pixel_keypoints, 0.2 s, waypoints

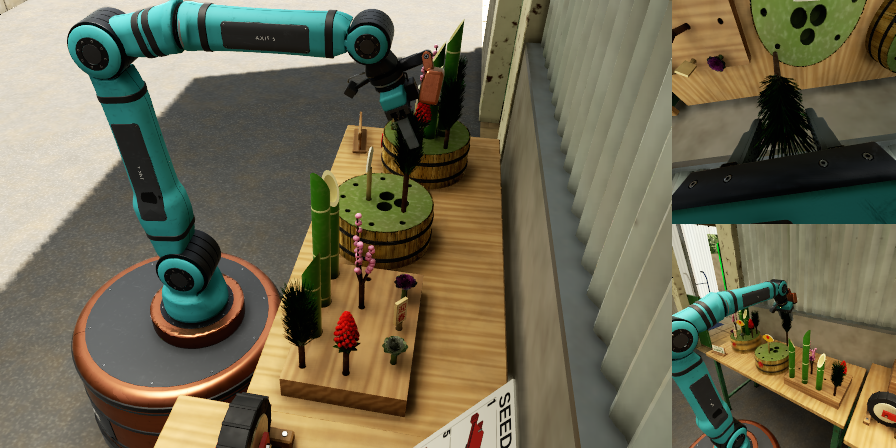R 159 -187 1238, 42 74 53, 9 -61 79, 59. Camera 971, 0 -79 -62

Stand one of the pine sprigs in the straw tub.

R553293507575379509575353505
